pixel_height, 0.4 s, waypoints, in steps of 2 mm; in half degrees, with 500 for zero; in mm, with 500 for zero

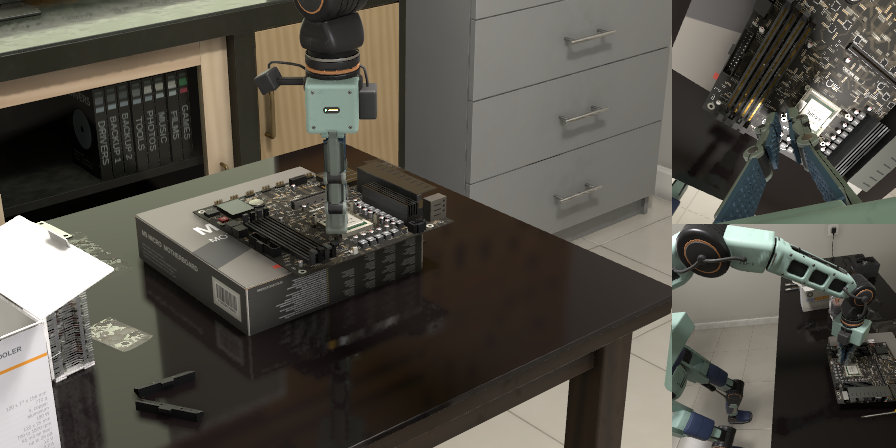R -10 563 1261, 1 100 1, 5 -1 100, 12. Camera 1416, -1 42 91, 100 2 0

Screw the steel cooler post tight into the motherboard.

R336215425500421499500
